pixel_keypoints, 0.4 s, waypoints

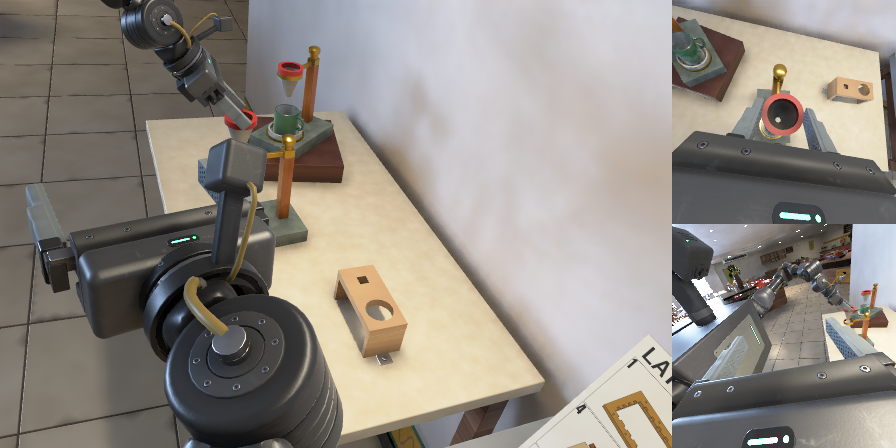R -149 -25 417, -54 -52 67, 83 -20 52, 110. L -171 -197 1021, 54 53 65, 28 61 -74, 55. Base. Camera 1567, 13 -78 -61

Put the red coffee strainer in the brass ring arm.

R357593500 L359278512408362515403334508 B500500500
